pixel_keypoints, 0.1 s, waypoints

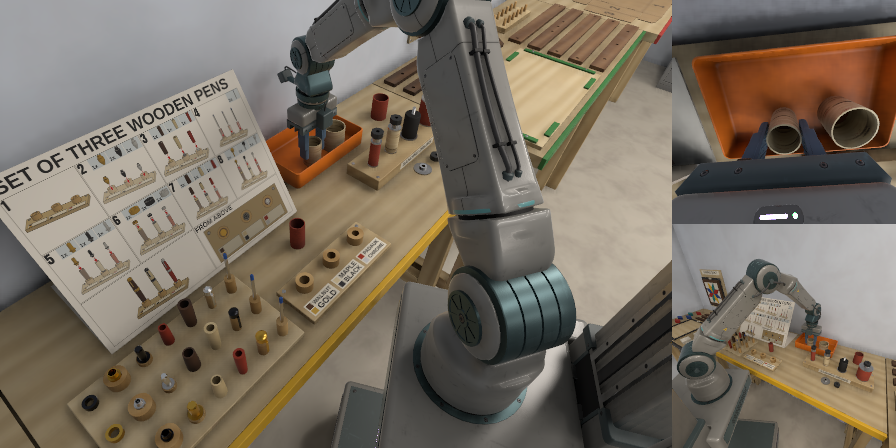R -55 -174 965, -5 68 73, 64 -55 54, 42. Base. Camera 1495, 5 -68 -73

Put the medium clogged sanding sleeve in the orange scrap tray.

R476318501464398498486376504 B500500500
